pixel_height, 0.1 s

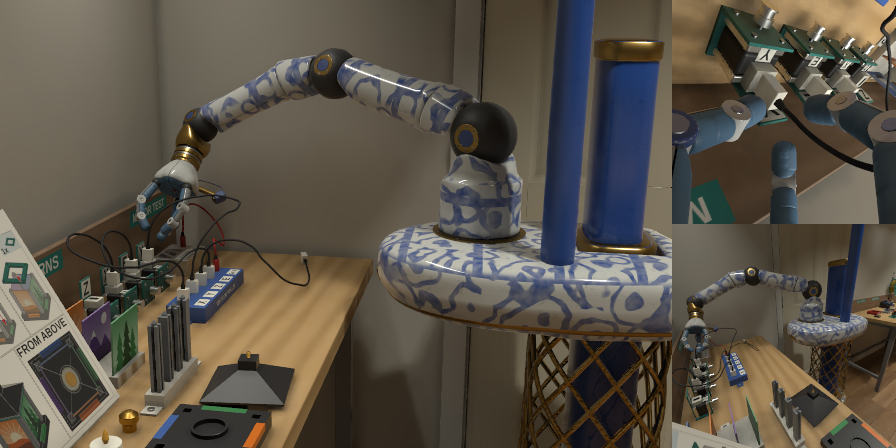R -346 394 1516, -25 72 -64, -12 -68 -72, 30, tips 0 -22 147, 20 12 146, -21 12 147. Base. Camera 510, 0 25 97, 100 0 0

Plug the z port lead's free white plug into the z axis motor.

R162209147501500499499t500501500i499499500m501499500 B500500500
